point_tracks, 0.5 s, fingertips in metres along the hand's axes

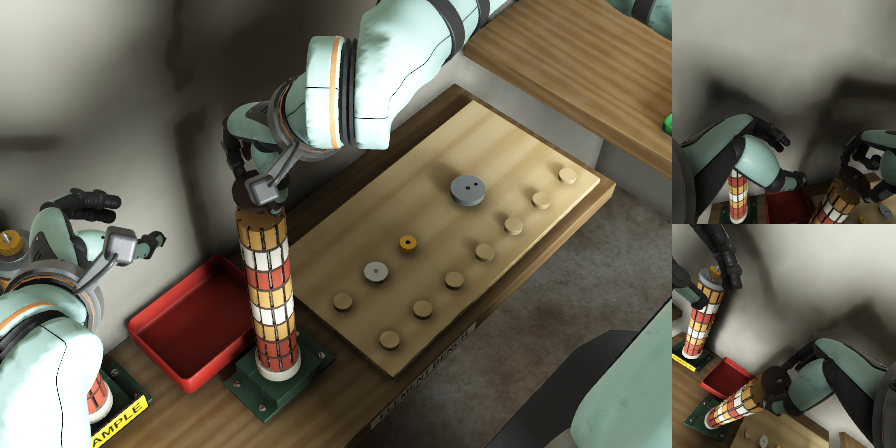R -71 -33 801, -6 64 76, -63 -62 47, 24, tips 12 14 104, 13 64 105, 6 38 53. L -166 0 725, 52 -15 84, 78 49 -39, 40, tips 13 -13 104, 18 -65 105, 4 -66 105. Base. Camera 949, -2 -62 -79
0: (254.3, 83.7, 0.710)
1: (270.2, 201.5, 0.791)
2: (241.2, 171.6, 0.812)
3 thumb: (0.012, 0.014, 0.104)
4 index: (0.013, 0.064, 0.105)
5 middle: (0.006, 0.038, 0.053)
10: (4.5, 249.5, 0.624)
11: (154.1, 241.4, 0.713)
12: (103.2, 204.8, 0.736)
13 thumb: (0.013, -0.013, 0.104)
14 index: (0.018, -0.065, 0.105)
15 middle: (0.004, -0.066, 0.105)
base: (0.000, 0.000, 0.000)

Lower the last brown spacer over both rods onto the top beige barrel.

0: (256.9, 108.5, 0.731)
1: (267.2, 215.4, 0.816)
2: (248.7, 196.1, 0.830)
3 thumb: (0.013, 0.031, 0.101)
4 index: (0.015, 0.047, 0.101)
10: (4.7, 249.2, 0.624)
11: (154.4, 241.4, 0.713)
12: (103.1, 204.5, 0.737)
13 thumb: (0.012, -0.013, 0.104)
